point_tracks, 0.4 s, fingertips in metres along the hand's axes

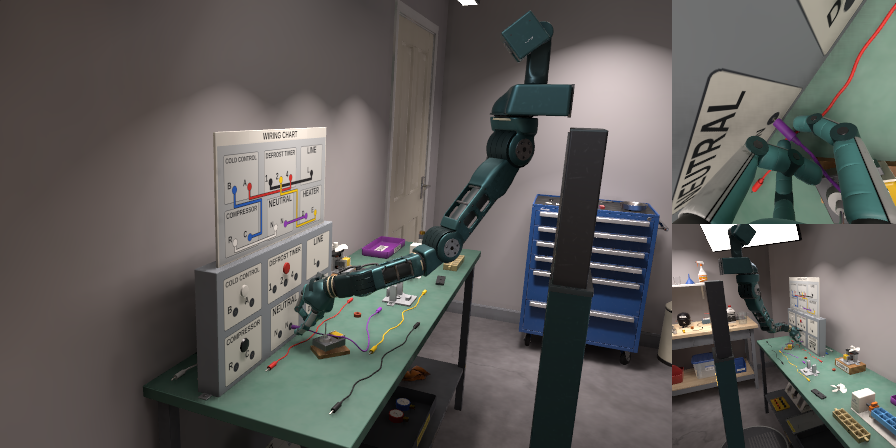R -106 286 1479, -52 76 38, 76 62 -19, 33, tips 0 30 107, 19 11 152, -19 11 152. Base. Camera 1504, 3 -98 -21
0: (319.2, 293.9, 1.434)
1: (290.6, 318.0, 1.484)
2: (304.4, 330.1, 1.474)
3 thumb: (0.000, 0.030, 0.107)
4 index: (0.019, 0.011, 0.152)
5 middle: (-0.019, 0.011, 0.152)
base: (0.000, 0.000, 0.000)

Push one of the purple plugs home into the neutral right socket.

0: (323.3, 295.4, 1.428)
1: (294.4, 319.5, 1.478)
2: (308.3, 331.7, 1.468)
3 thumb: (0.000, 0.029, 0.106)
